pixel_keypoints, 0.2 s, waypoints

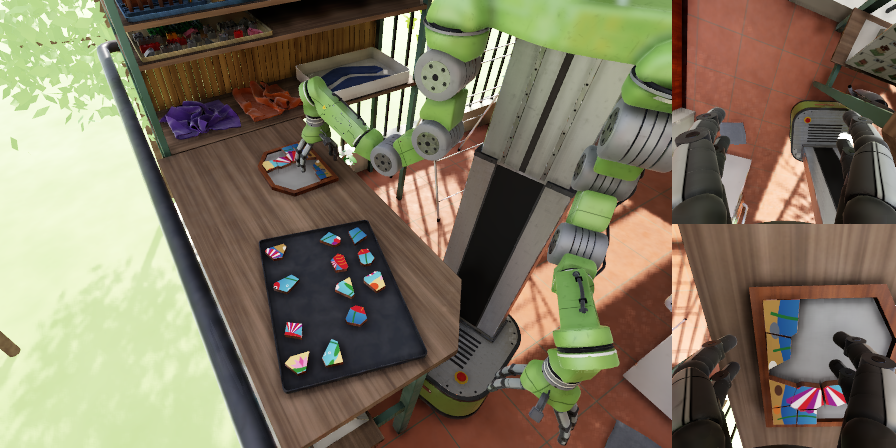R -64 -222 1358, 1 70 71, -87 36 -34, 108, tips 18 -61 147, 18 64 147, -18 64 147, -18 -64 147. L 397 371 797, 1 70 71, -73 -48 48, 126, tips 18 74 147, 18 -74 147, -18 -74 147, -18 74 147. Base. Camera 872, -1 -70 -72

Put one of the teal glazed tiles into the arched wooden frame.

R475370475491406480463426474t500505500i500490499m500490499r500510499 L714732500658732500727807500 B500500500
